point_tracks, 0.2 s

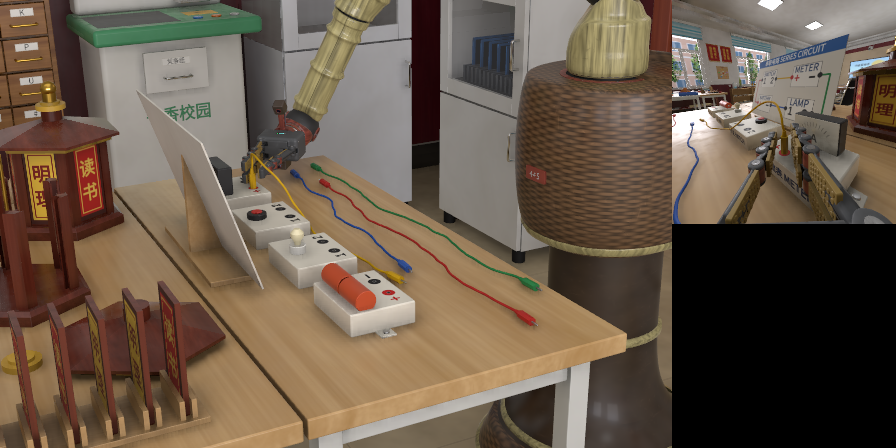R -158 -106 1923, -29 40 -87, -96 -8 28, 22. Camera 1407, -3 -94 -35
0: (275.6, 148.9, 2.027)
1: (264.8, 169.9, 1.917)
2: (245.1, 168.5, 1.929)

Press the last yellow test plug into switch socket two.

0: (279.4, 138.0, 2.050)
1: (270.5, 160.0, 1.941)
2: (250.8, 158.2, 1.951)
